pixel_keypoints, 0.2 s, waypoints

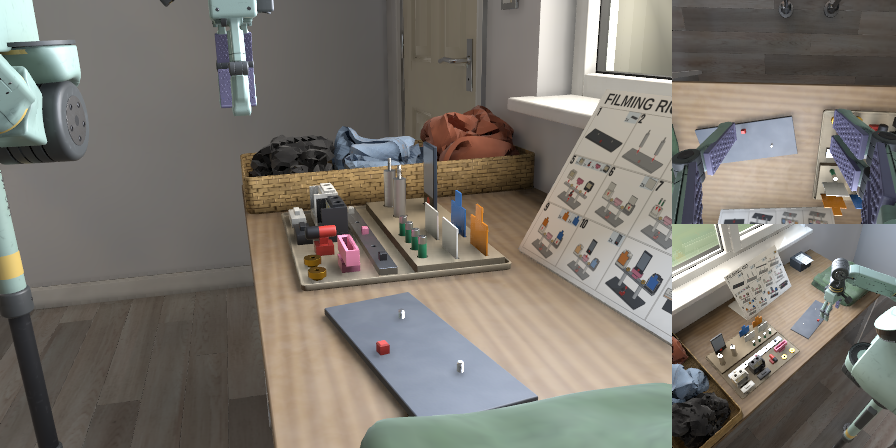R -115 -147 751, 4 96 28, -19 -27 94, 89. Base. Camera 376, -5 -96 -29

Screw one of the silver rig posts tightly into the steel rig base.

R424178573434329597430320546 B500500500
